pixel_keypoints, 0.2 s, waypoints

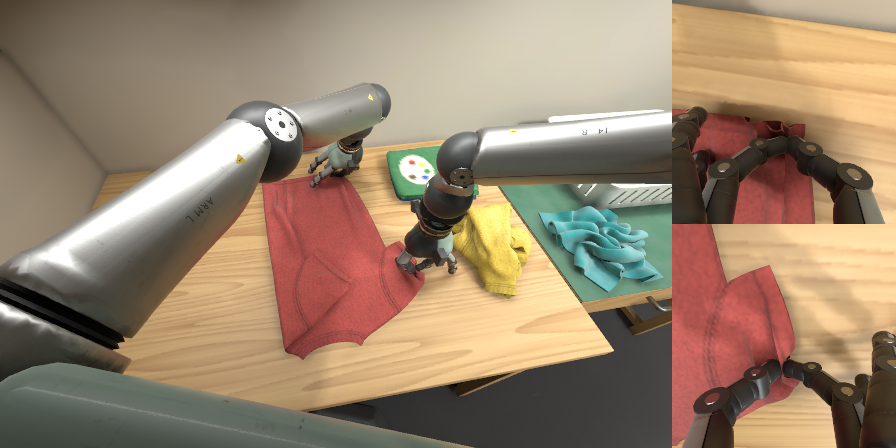R 182 98 654, 0 62 78, 97 -17 14, 0, tips 0 -11 143, 23 86 142, 0 6 143, -23 78 145. L 8 -148 851, -16 33 93, 96 -15 22, 0, tips 0 10 143, 23 -78 145, 0 -2 142, -23 -81 144. Base. Head 10 52. Camera 599, 0 -61 -79

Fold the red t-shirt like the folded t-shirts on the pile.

R592506461575557467583555467t500511495i500501500m500485493r500500500 L507384483503418486496419486t500496499i500501501m500503500r500503501 B500500500
